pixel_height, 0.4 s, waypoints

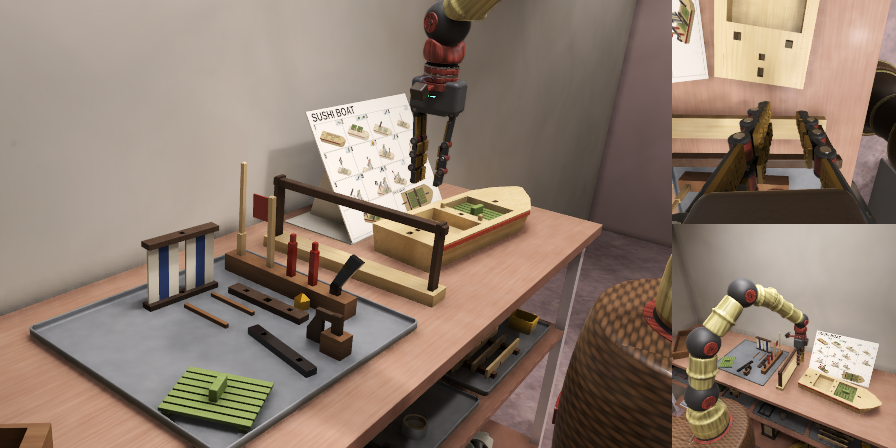R 205 355 1255, 1 100 1, 85 0 -53, 29. Camera 562, 3 35 94, 100 -8 0

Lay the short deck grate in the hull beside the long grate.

R387197195500489501500
